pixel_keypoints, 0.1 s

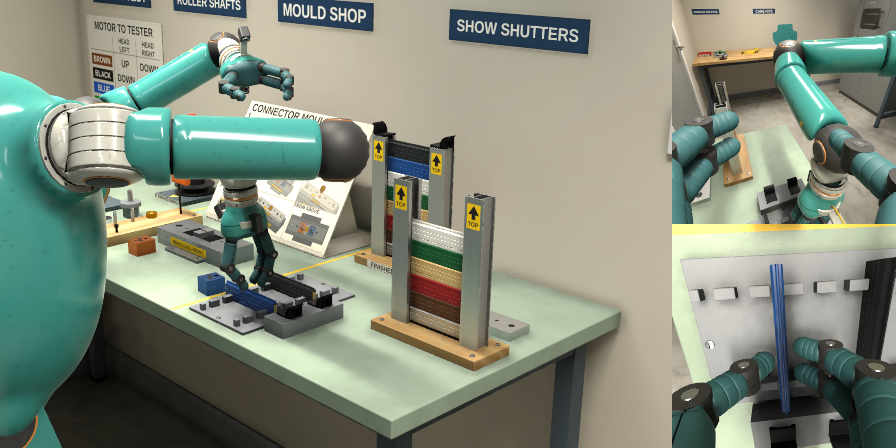R -153 100 1710, 7 94 35, 73 -28 62, 14, tips 0 -16 145, 12 15 147, -12 15 147. L -130 -236 1705, 39 46 -80, -92 17 -35, 70, tips 0 44 146, 12 -43 147, -12 -43 147. Base. Camera 652, 0 -96 -29

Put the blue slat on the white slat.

R407502503406600502422589504t500500500i500499500m500500500 L406270500402308499452299500t500501500i500499500m500499500
